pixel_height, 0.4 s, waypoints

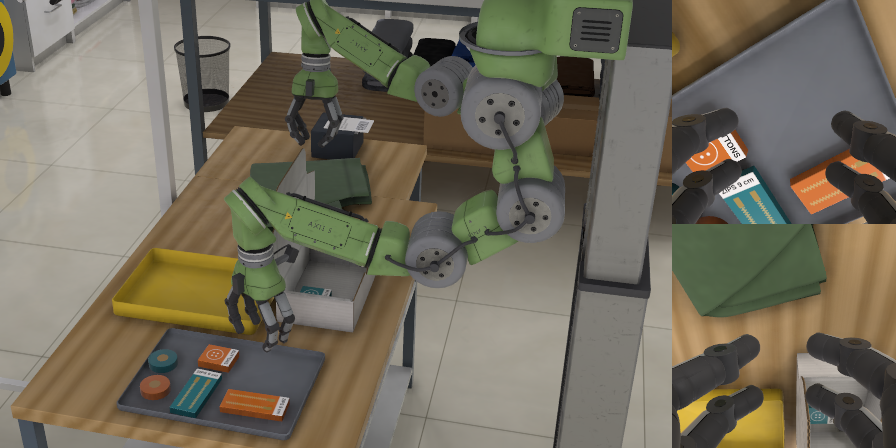R -53 919 1943, -4 99 -14, 97 1 -24, 28, tips 18 -22 146, 18 22 146, -18 22 146, -18 -22 146. L -138 1050 1434, 1 100 1, 69 0 -72, 57, tips 18 36 147, 18 -36 147, -18 -36 146, -18 36 146. Base. Camera 1141, 0 50 86, 100 1 0

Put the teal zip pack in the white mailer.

R313137222500500500501t500500500i500500500m500500500r500500500 L194365067499444501501t500500500i500500500m500500500r500500500 B500500500
